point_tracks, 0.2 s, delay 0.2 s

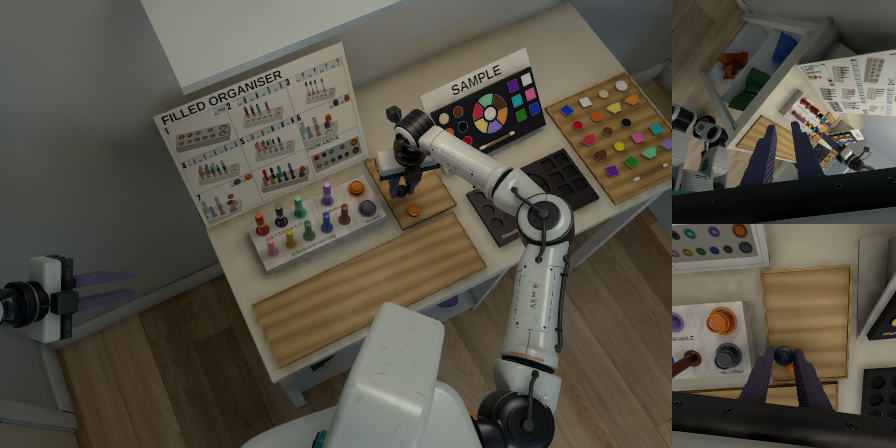R 148 -78 1355, 1 38 93, 97 -22 8, 29. L -376 107 1066, 53 -7 85, 7 -99 -13, 23. Base. Camera 1284, -1 -38 -92
0: (406.2, 163.9, 1.243)
1: (390.1, 191.0, 1.353)
2: (411.0, 186.4, 1.357)
10: (62.1, 294.8, 0.964)
11: (124.1, 271.4, 1.063)
12: (123.4, 294.7, 1.069)
base: (0.000, 0.000, 0.000)

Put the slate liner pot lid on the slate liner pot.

0: (376.6, 169.2, 1.200)
1: (369.1, 196.4, 1.310)
2: (377.5, 192.9, 1.313)
10: (61.8, 294.7, 0.964)
11: (123.8, 271.2, 1.063)
12: (123.2, 294.6, 1.068)
